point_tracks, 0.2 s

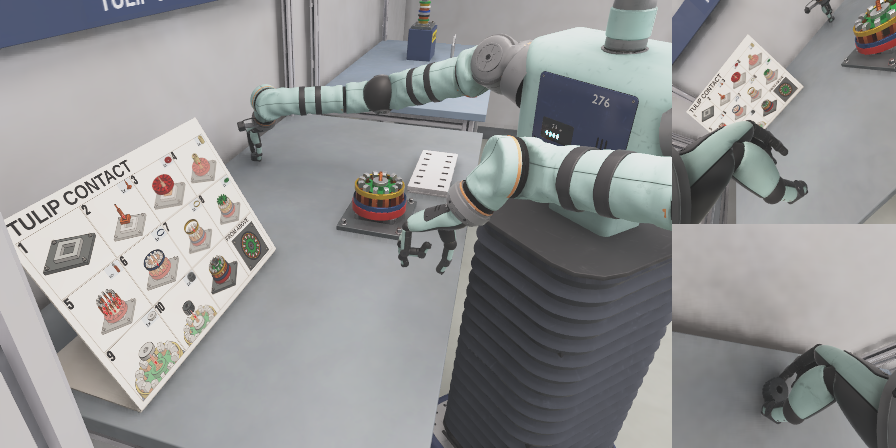R -229 -200 1400, -1 86 51, -46 -46 76, 20, tips 13 17 105, 13 61 105, 5 36 62. L 130 59 731, 0 86 51, 95 17 -27, 25, tips 13 -13 104, 13 -66 106, 5 -36 62. Base. Camera 563, 1 -86 -51
0: (251.8, 112.6, 1.339)
1: (257.5, 155.8, 1.385)
2: (252.9, 151.0, 1.415)
3: (0.013, 0.017, 0.105)
4: (0.013, 0.061, 0.105)
5: (0.005, 0.036, 0.062)
10: (430.1, 191.1, 0.670)
11: (437.0, 265.5, 0.725)
12: (406.9, 259.9, 0.737)
13: (0.013, -0.013, 0.104)
14: (0.013, -0.066, 0.106)
15: (0.005, -0.036, 0.062)
base: (0.000, 0.000, 0.000)

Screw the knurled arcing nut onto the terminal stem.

0: (251.5, 112.7, 1.338)
1: (256.8, 155.6, 1.387)
2: (253.0, 151.5, 1.413)
3: (0.013, 0.022, 0.105)
4: (0.013, 0.056, 0.105)
10: (430.3, 191.1, 0.670)
11: (437.2, 265.5, 0.725)
12: (407.0, 259.8, 0.737)
13: (0.013, -0.014, 0.104)
14: (0.013, -0.065, 0.106)
